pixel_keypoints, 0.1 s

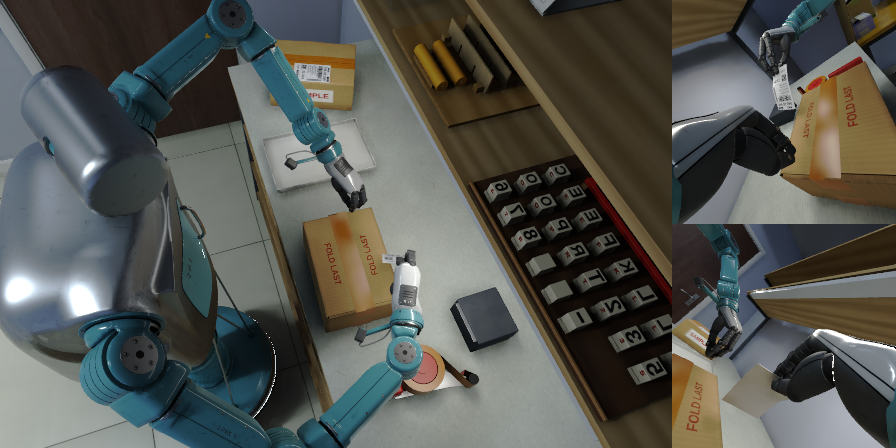R 143 84 1021, 8 -35 93, 15 -92 -36, 0, tips 15 39 123, 21 50 125, 4 52 124. L 38 -47 1173, 13 62 77, -75 -45 48, 0, tips 15 -44 123, 21 -53 125, 4 -50 125. Base. Camera 1161, 4 -49 -87

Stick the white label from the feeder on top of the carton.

R562569528551538524552526524t501508497i499492497m500497498 L509420500511468500517473500t500499500i500501500m500501499 B500500500
